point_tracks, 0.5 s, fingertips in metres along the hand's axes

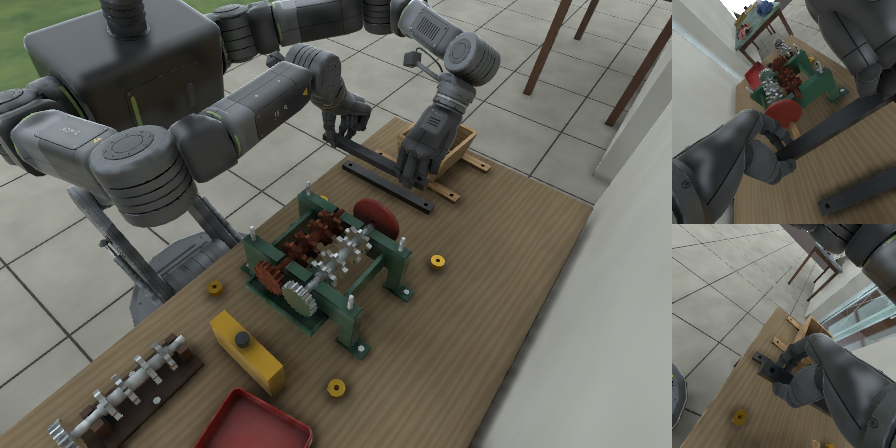R 8 -178 851, -4 66 75, 62 -57 54, 18, tips 15 30 124, 24 63 126, 6 63 125, -10 42 56, -22 42 51. L 144 -94 784, -4 66 75, 62 -57 54, 18, tips 15 -29 124, 24 -61 126, 5 -62 125, -10 -43 56, -22 -41 51. Base. Camera 1455, 3 -65 -76
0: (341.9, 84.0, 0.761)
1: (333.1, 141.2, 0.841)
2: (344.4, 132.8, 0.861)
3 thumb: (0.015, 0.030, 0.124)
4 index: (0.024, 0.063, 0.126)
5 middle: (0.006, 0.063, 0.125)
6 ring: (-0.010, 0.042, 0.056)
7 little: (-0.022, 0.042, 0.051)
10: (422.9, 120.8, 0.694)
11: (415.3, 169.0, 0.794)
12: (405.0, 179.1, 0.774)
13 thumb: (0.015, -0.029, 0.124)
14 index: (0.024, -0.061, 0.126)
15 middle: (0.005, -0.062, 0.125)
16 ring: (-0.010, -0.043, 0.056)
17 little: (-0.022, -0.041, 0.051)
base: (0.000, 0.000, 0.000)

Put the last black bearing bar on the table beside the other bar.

0: (343.6, 131.2, 0.855)
1: (337.8, 176.8, 0.939)
2: (344.0, 171.6, 0.952)
3 thumb: (0.019, 0.062, 0.111)
4 index: (0.021, 0.045, 0.119)
5 middle: (0.006, 0.048, 0.118)
6 ring: (-0.011, 0.042, 0.056)
7 little: (-0.021, 0.042, 0.051)
10: (415.4, 167.3, 0.788)
11: (408.0, 206.8, 0.884)
12: (402.3, 212.8, 0.872)
13 thumb: (0.018, -0.063, 0.110)
14 index: (0.020, -0.043, 0.119)
15 middle: (0.005, -0.047, 0.118)
16 ring: (-0.011, -0.043, 0.056)
17 little: (-0.021, -0.041, 0.052)
